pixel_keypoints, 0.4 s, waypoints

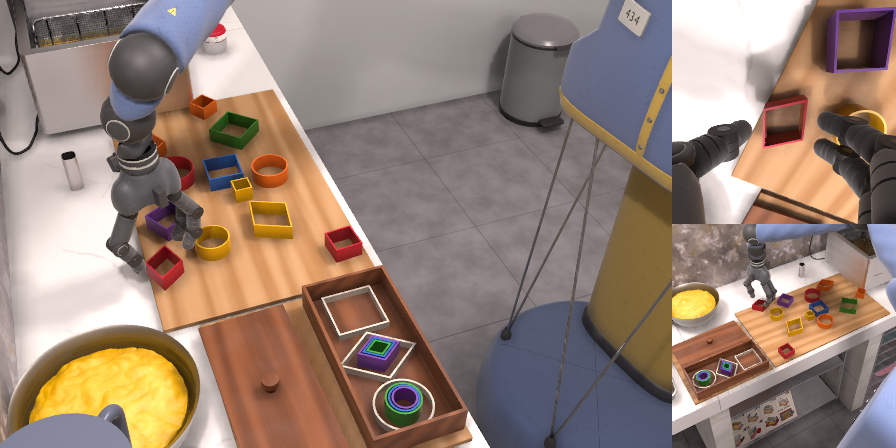R -290 40 1287, 2 73 68, 72 -48 50, 65, tips 0 -44 176, 15 43 178, -15 43 178. Base. Camera 958, 0 -75 -67

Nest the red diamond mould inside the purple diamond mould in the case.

R312456504306556505344521502t500505500i500495500m500495500
